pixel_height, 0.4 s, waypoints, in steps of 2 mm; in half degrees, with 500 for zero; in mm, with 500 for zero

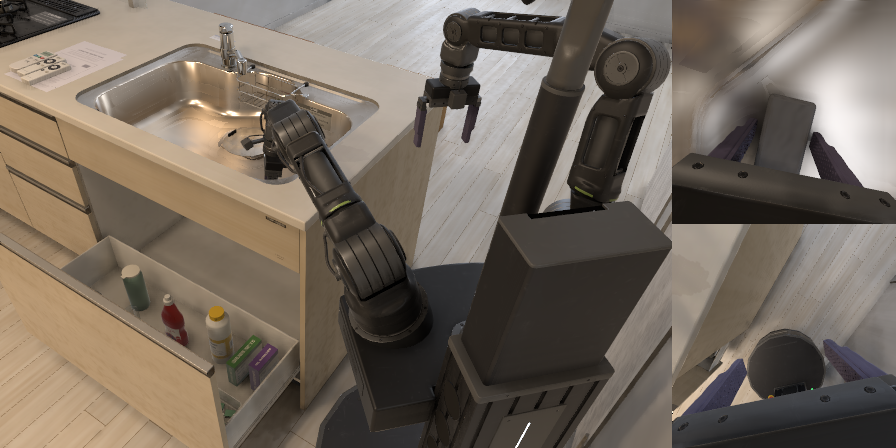R 278 654 1076, 0 100 0, 97 0 23, 110. L -156 954 1234, -14 99 -2, -13 0 99, 76. Camera 1641, 3 65 76, 100 -4 0

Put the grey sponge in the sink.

R441137493500500500500 L269155419
